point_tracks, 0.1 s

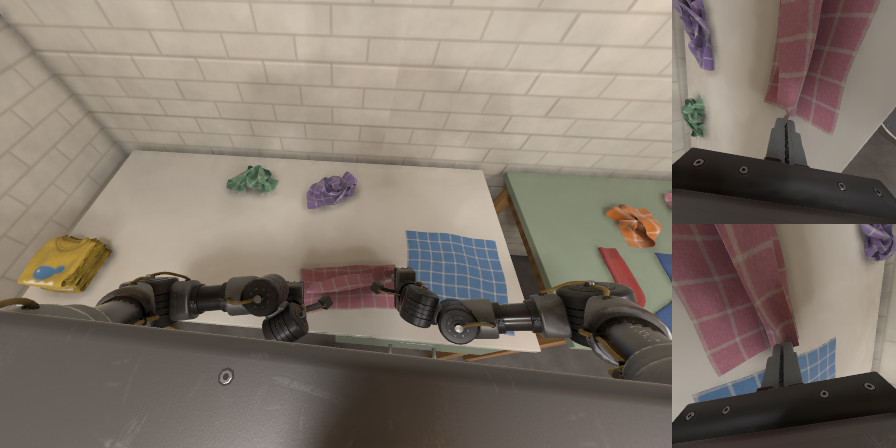R 184 169 771, -2 -7 100, -2 -100 -7, 2. L -108 198 727, -2 -7 100, 2 100 7, 2. Base. Head 6 57. Camera 1598, 0 -54 -84
0: (406.2, 291.3, 0.651)
1: (394.6, 281.4, 0.772)
2: (394.5, 274.3, 0.770)
10: (291.5, 307.8, 0.607)
11: (298.1, 294.6, 0.728)
12: (297.9, 287.3, 0.726)
base: (0.000, 0.000, 0.000)
head: (0.100, 0.999)

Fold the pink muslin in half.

0: (405.8, 296.9, 0.659)
1: (394.3, 286.2, 0.779)
2: (394.3, 278.5, 0.777)
10: (292.7, 315.9, 0.618)
11: (298.8, 300.8, 0.739)
12: (298.5, 294.2, 0.737)
base: (0.000, 0.000, 0.001)
head: (0.101, 0.999)
